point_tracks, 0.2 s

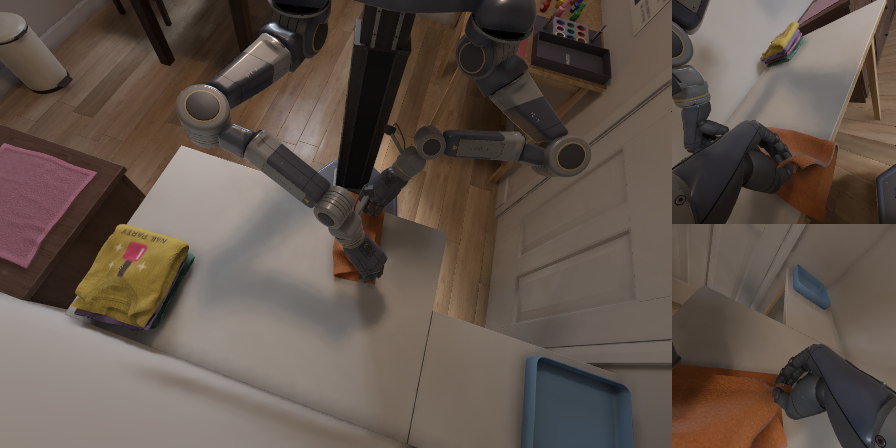R 78 103 807, -9 40 91, 79 58 -18, 4, tips 19 40 122, 21 57 124, 4 59 125, -12 55 121, -27 57 109. L 97 -60 885, -12 44 89, 80 -48 35, 3, tips 15 -41 123, 21 -59 125, 4 -60 126, -13 -54 121, -27 -56 109. Base. Camera 1615, 7 -41 -91
0: (374.4, 247.6, 0.697)
1: (361.4, 259.7, 0.809)
2: (368.7, 265.2, 0.805)
3: (0.019, 0.040, 0.122)
4: (0.021, 0.057, 0.124)
5: (0.004, 0.059, 0.125)
6: (-0.012, 0.055, 0.121)
7: (-0.027, 0.057, 0.109)
10: (379.4, 178.1, 0.778)
11: (372.0, 200.1, 0.889)
12: (365.7, 203.9, 0.880)
13: (0.015, -0.041, 0.123)
14: (0.021, -0.059, 0.125)
15: (0.004, -0.060, 0.126)
16: (-0.013, -0.054, 0.121)
17: (-0.027, -0.056, 0.109)
base: (0.000, 0.000, 0.000)

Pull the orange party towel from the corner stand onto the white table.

0: (378.2, 250.2, 0.710)
1: (365.9, 262.7, 0.821)
2: (372.1, 267.1, 0.817)
3: (0.017, 0.047, 0.119)
4: (0.021, 0.053, 0.123)
5: (0.004, 0.057, 0.124)
7: (-0.027, 0.058, 0.109)
10: (379.6, 181.6, 0.790)
11: (372.7, 202.6, 0.901)
12: (367.5, 206.0, 0.894)
13: (0.016, -0.049, 0.119)
14: (0.020, -0.051, 0.122)
15: (0.005, -0.056, 0.124)
